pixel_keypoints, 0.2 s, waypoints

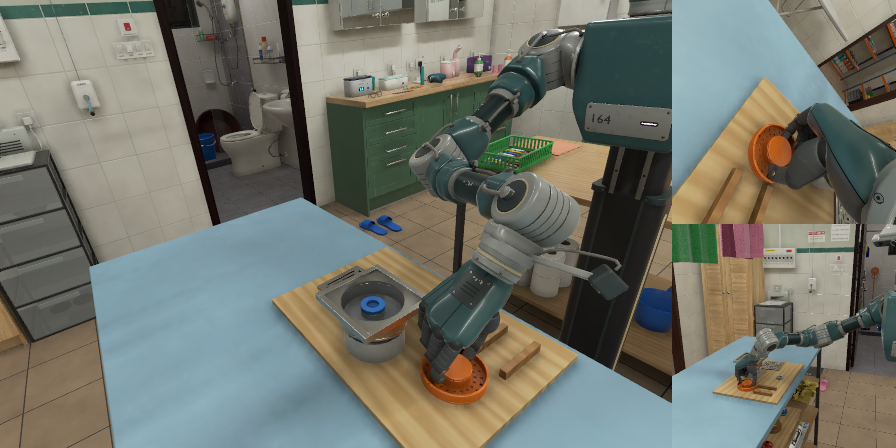R 155 185 491, 0 82 57, -82 32 -47, 26, tips 15 17 124, 15 73 125, 6 44 74, -10 40 65, -22 39 59. Base. Camera 434, -9 -89 -45

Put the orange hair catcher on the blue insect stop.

R635609495624697488608714503t501511499i501492499m500500498r500500498l501501497
